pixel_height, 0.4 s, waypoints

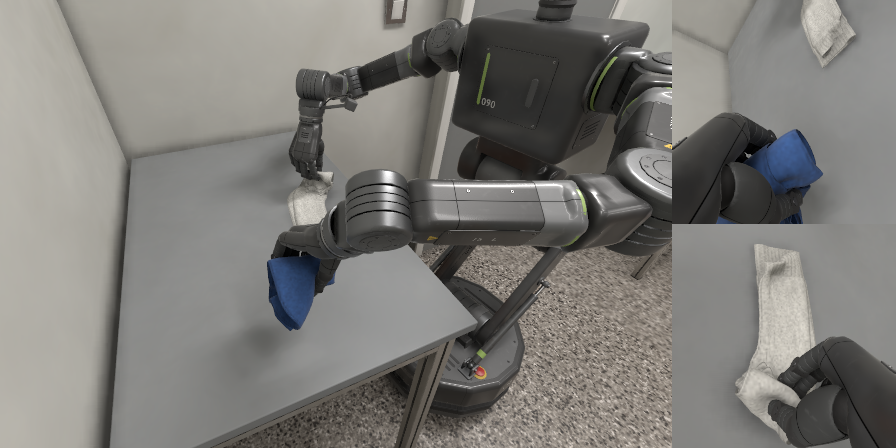R -53 461 813, 14 94 32, -37 35 -86, 1, tips 19 44 122, 21 61 127, 3 57 125, -13 52 121, -27 54 110. L -47 403 358, -27 95 -15, 49 0 -87, 16, tips 15 -32 124, 21 -63 125, 4 -63 125, -12 -58 122, -27 -60 110. Base. Camera 707, 0 62 78, 100 0 0

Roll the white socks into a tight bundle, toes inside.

R313180232556484480499t503536477i498470487m502487494r500499500l500499500 L306284303500500500499t500499500i500500500m500500500r500500500l500499500 B500500500
